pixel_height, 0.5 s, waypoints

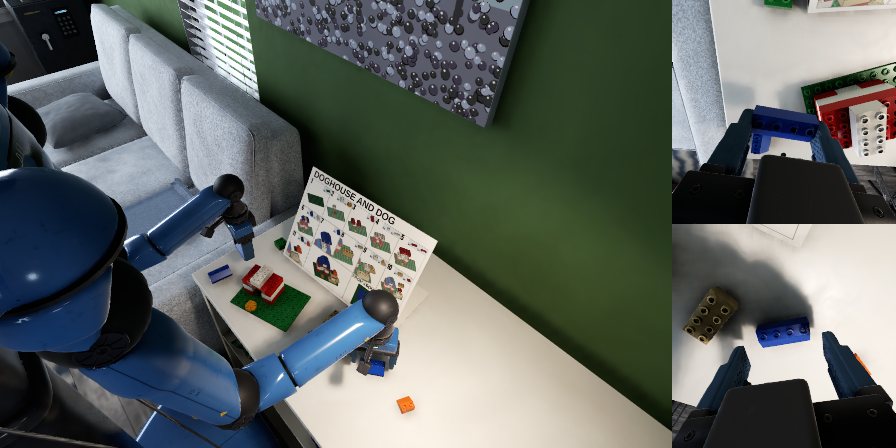R 85 921 440, 0 100 0, 98 0 -19, 79. L -269 877 755, 0 100 0, 55 0 -83, 62. Base. Camera 978, 0 72 70, 100 0 0

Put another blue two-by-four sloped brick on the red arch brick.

R372358056 L246256115500591500490 B500500500
